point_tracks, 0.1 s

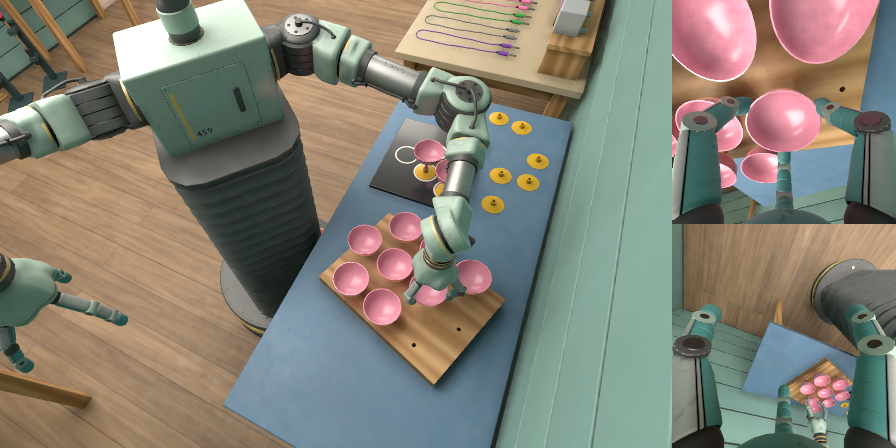R -418 149 617, 8 54 84, 53 -74 42, 142, tips 0 -82 147, 71 41 147, -71 41 147. L 210 145 888, 8 54 84, 90 33 -29, 76, tips 0 45 146, 40 -23 146, -40 -23 146. Base. Camera 952, -8 -54 -84
0: (9.6, 287.3, 0.516)
1: (24.3, 363.6, 0.582)
2: (108.5, 276.6, 0.651)
3: (0.000, -0.082, 0.147)
4: (0.071, 0.041, 0.147)
5: (-0.071, 0.041, 0.147)
10: (435.3, 263.1, 0.787)
11: (448.8, 295.3, 0.873)
12: (407.8, 279.2, 0.902)
13: (0.000, 0.045, 0.146)
14: (0.040, -0.023, 0.146)
15: (-0.040, -0.023, 0.146)
base: (0.000, 0.000, 0.000)

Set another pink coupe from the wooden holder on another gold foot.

0: (9.5, 287.1, 0.516)
1: (24.2, 363.4, 0.582)
2: (108.4, 276.5, 0.651)
10: (440.0, 249.2, 0.749)
11: (450.2, 282.8, 0.838)
12: (413.9, 268.9, 0.862)
13: (0.000, 0.033, 0.144)
14: (0.023, -0.013, 0.143)
15: (-0.023, -0.013, 0.143)
